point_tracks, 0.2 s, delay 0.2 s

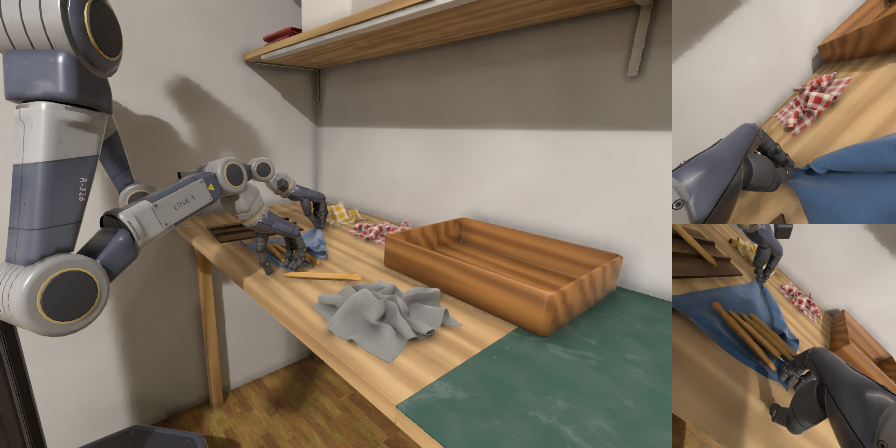R -124 90 779, 2 96 29, 75 -20 63, 34, tips 15 23 124, 21 71 125, 4 72 125, -13 70 122, -27 72 109. L -49 1 1074, 25 90 35, -89 35 -27, 0, tips 14 -41 125, 21 -52 126, 6 -48 126, -13 -47 122, -28 -49 109. Base. Camera 1070, 1 -96 -27
0: (274.2, 211.1, 0.744)
1: (267.1, 268.1, 0.762)
2: (288.1, 261.3, 0.796)
3: (0.015, 0.023, 0.124)
4: (0.021, 0.071, 0.125)
5: (0.004, 0.072, 0.125)
6: (-0.013, 0.070, 0.122)
7: (-0.027, 0.072, 0.109)
10: (307.7, 185.8, 1.031)
11: (315.7, 224.7, 1.071)
12: (321.8, 222.3, 1.076)
13: (0.014, -0.041, 0.125)
14: (0.021, -0.052, 0.126)
15: (0.006, -0.048, 0.126)
16: (-0.013, -0.047, 0.122)
17: (-0.028, -0.049, 0.109)
base: (0.000, 0.000, 0.000)

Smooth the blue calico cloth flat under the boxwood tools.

0: (273.5, 211.4, 0.744)
1: (266.8, 268.2, 0.762)
2: (287.0, 261.7, 0.795)
3: (0.014, 0.022, 0.125)
4: (0.021, 0.068, 0.125)
5: (0.004, 0.069, 0.126)
6: (-0.012, 0.069, 0.122)
10: (307.7, 185.8, 1.031)
11: (315.8, 224.7, 1.071)
12: (321.8, 222.3, 1.076)
13: (0.018, -0.071, 0.111)
14: (0.019, -0.033, 0.118)
15: (0.005, -0.038, 0.121)
16: (-0.013, -0.048, 0.122)
